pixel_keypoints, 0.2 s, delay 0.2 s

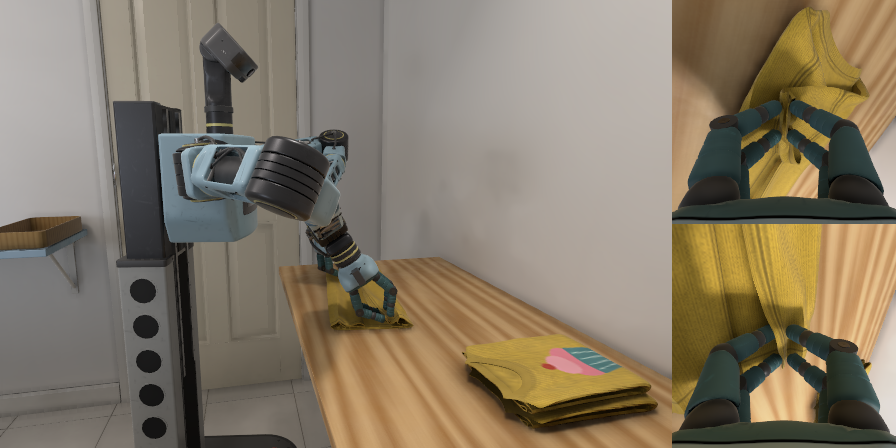R 100 185 891, 54 82 17, 84 -54 -5, 7, tips 18 -13 130, 19 10 129, -19 11 129, -19 -10 129. L 14 131 1166, 34 85 41, 72 -51 47, 7, tips 19 13 129, 19 -10 129, -19 -11 129, -19 11 129. Base. Camera 1140, 0 -99 -17

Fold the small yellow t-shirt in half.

R517552499531633499553616499t500488502i500516502m500514502r500485502 L490510500510560502495574489t500512501i500484502m500485502r500514502 B500500500
